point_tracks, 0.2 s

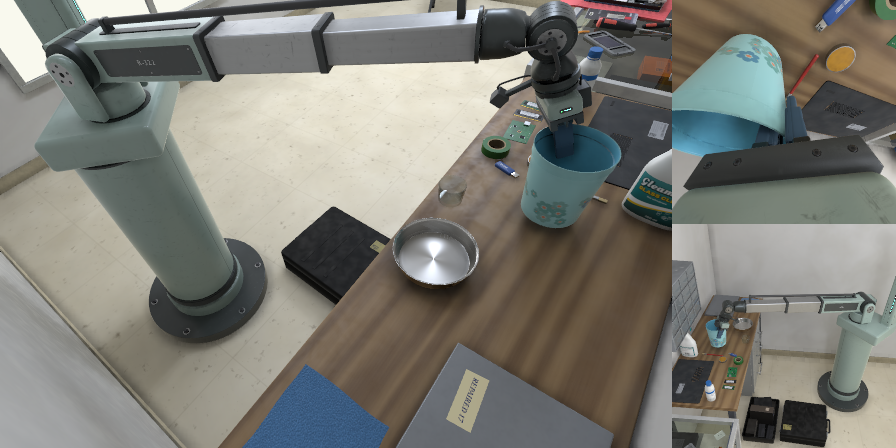R 414 -140 726, 42 68 60, 10 -70 71, 11. Camera 619, -9 -66 -75
0: (555.6, 88.4, 0.654)
1: (564.0, 151.0, 0.715)
2: (559.0, 141.7, 0.737)

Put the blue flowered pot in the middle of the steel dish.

0: (546.4, 76.3, 0.627)
1: (554.9, 141.2, 0.692)
2: (552.0, 135.0, 0.706)
